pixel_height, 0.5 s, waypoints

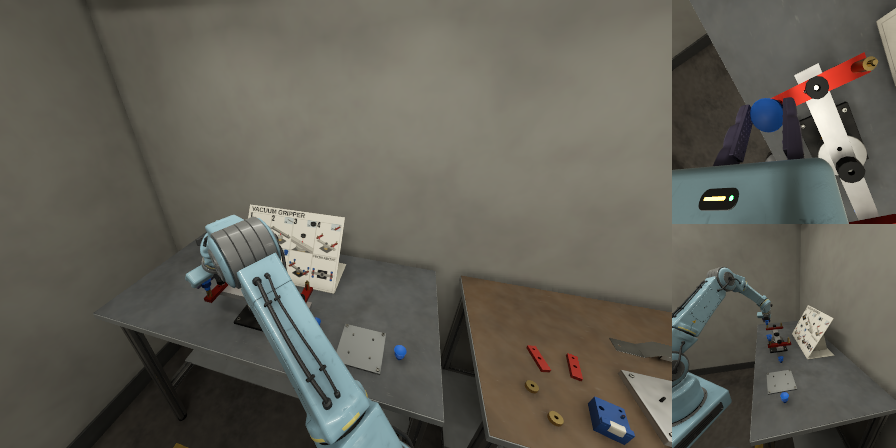R -410 571 648, -46 84 28, 52 1 85, 35. Base. Camera 747, 0 50 87, 100 0 0

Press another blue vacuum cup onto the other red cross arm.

R209277173500500500490 B500500500
